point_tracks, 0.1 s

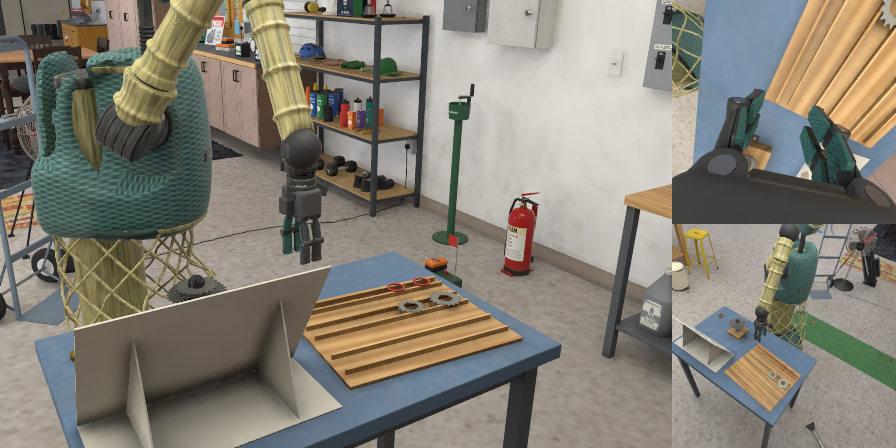R -76 58 1438, -1 94 34, 59 28 -75, 58. Base. Camera 716, 1 -94 -35
0: (300.6, 198.0, 1.397)
1: (291.3, 243.8, 1.468)
2: (310.8, 254.8, 1.409)
base: (0.000, 0.000, 0.000)

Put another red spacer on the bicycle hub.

0: (325.8, 202.4, 1.428)
1: (316.8, 246.9, 1.500)
2: (335.1, 258.1, 1.438)
